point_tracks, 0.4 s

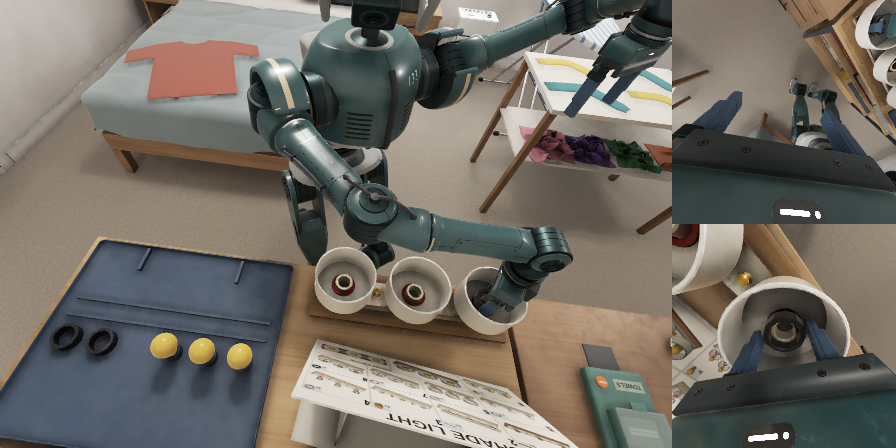R 336 167 698, -8 60 80, 58 -63 52, 60. L 508 -239 628, -7 58 81, -89 33 -32, 110. Base. Camera 736, 7 -58 -81
0: (517.2, 273.1, 0.602)
1: (482.0, 312.9, 0.677)
2: (493.7, 285.6, 0.719)
10: (643.2, 38.0, 0.531)
11: (570.0, 109.3, 0.608)
12: (611.6, 95.2, 0.649)
base: (0.000, 0.000, 0.000)

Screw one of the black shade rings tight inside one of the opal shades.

0: (517.3, 273.0, 0.602)
1: (483.0, 310.5, 0.680)
2: (492.8, 287.8, 0.715)
10: (643.0, 38.1, 0.531)
11: (569.8, 109.3, 0.608)
12: (611.4, 95.3, 0.649)
